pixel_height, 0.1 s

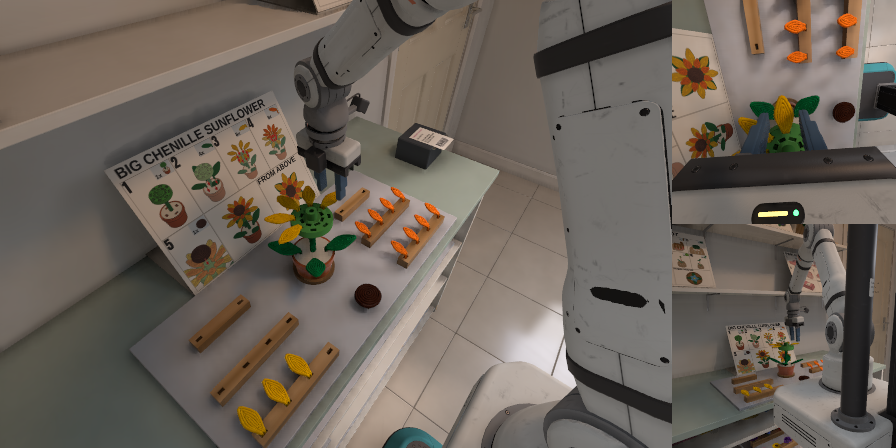R -2 441 535, 6 100 7, 79 -1 -62, 37. Base. Camera 644, 1 71 70, 100 -2 0

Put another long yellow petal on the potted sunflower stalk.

R328185221500499500500
